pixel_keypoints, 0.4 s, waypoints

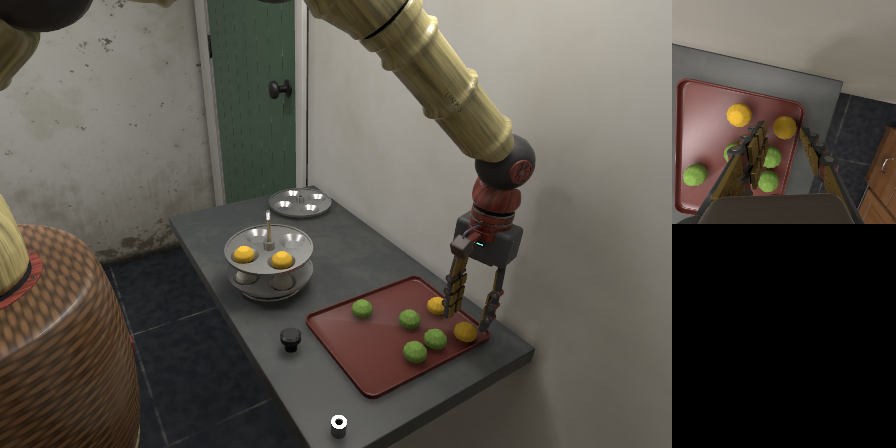R 233 154 774, -4 88 48, 72 36 -59, 48. Base. Camera 1323, 4 -87 -49

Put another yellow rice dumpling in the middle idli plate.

R643561514613631513647658514 B500500500
